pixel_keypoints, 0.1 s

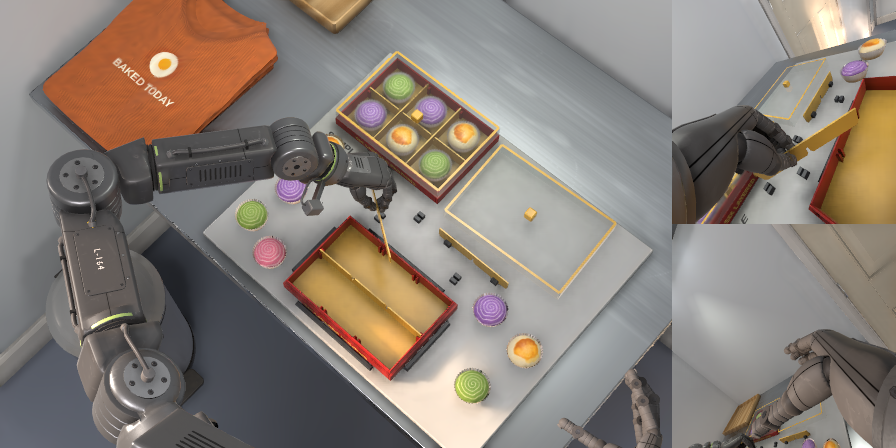R 310 209 1198, -55 -74 39, 83 -54 13, 81, tips 13 -10 103, 18 89 104, 3 90 105, -11 90 102, -24 88 86. L 63 -30 1589, 17 52 83, -96 26 4, 0, tips 13 -34 105, 20 -45 105, 6 -45 105, -8 -35 48, -18 -35 44. Camera 2333, -5 -40 -92

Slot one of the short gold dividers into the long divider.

R829876500 L527418496530486496542485495t501493497i499504499m499503498r500500500l500500500
